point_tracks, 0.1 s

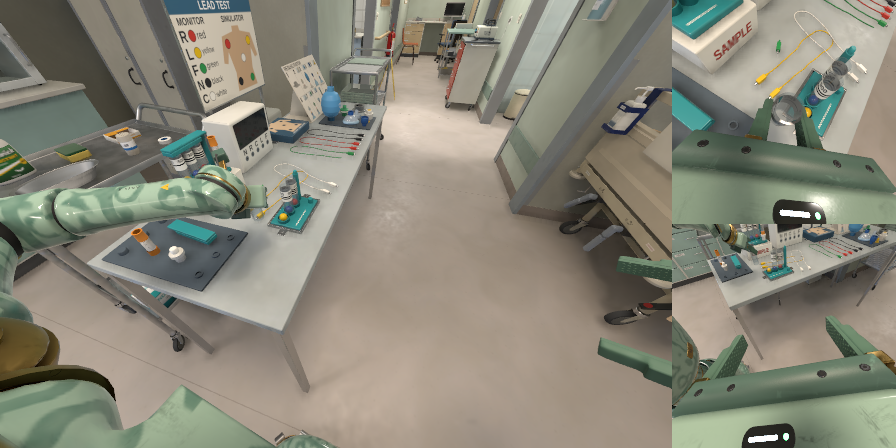R 318 89 245, -61 -14 78, 66 -63 40, 110. L -218 -60 584, -8 -4 100, 99 -6 8, 31. Base. Camera 492, 0 -71 -70
0: (912.1, 379.4, 0.152)
1: (615.3, 355.6, 0.219)
2: (632.6, 262.5, 0.271)
10: (234.6, 196.4, 0.464)
11: (261.3, 199.6, 0.586)
12: (241.3, 200.6, 0.582)
base: (0.000, 0.000, 0.000)

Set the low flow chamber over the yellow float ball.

0: (912.3, 379.7, 0.152)
1: (615.4, 355.7, 0.219)
2: (632.8, 262.5, 0.271)
10: (259.6, 193.7, 0.481)
11: (274.7, 196.5, 0.601)
12: (267.1, 196.9, 0.599)
